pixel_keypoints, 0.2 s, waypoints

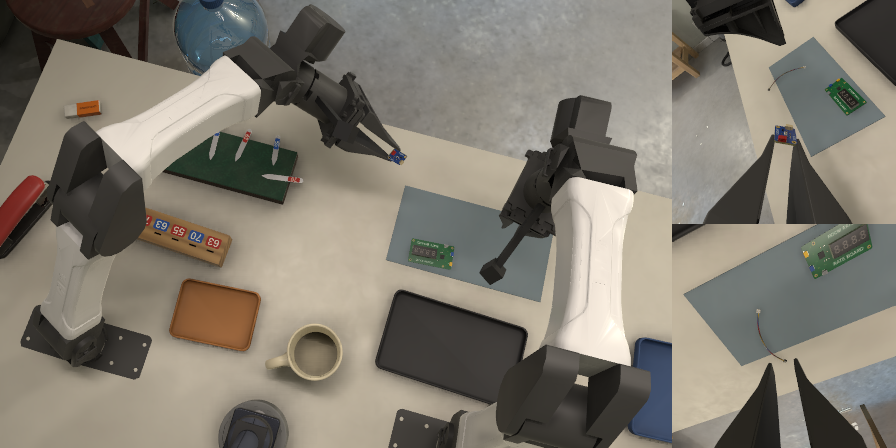R 259 5 853, 4 10 99, -88 -47 8, 18. L 76 -105 830, 78 40 48, -60 69 40, 17. Camera 943, 1 -25 -97

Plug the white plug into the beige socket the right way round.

R708487509692522506670498508 L486328500546399497558379502
